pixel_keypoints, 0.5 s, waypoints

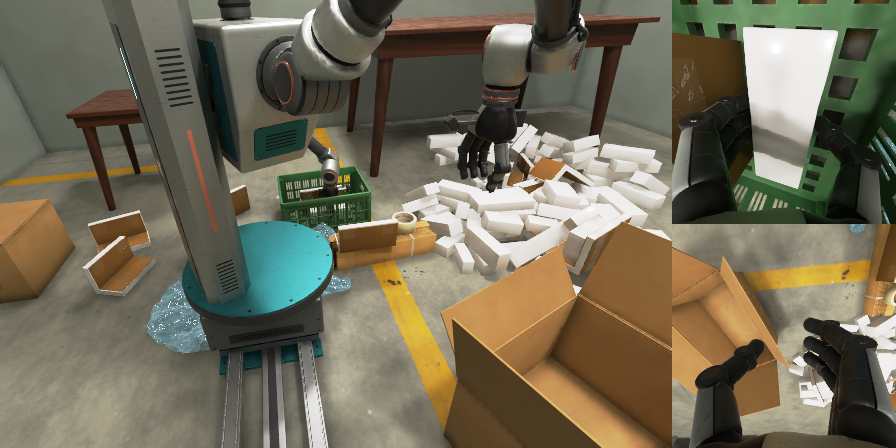R 301 -97 713, 3 84 54, -17 -53 83, 46, tips 0 -33 145, 23 31 147, 0 31 147, -23 31 147. L -29 -70 1646, -2 66 75, 19 74 -64, 69, tips 0 44 145, 23 -42 146, 0 -42 147, -23 -42 147. Base. Camera 888, -3 -84 -54

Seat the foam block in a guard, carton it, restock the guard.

R657341500652438504638420497t500500500i500500500m500500500r500500500 L493449501495485504491469496t500494500i500503500m500505500r500503500 B500500500
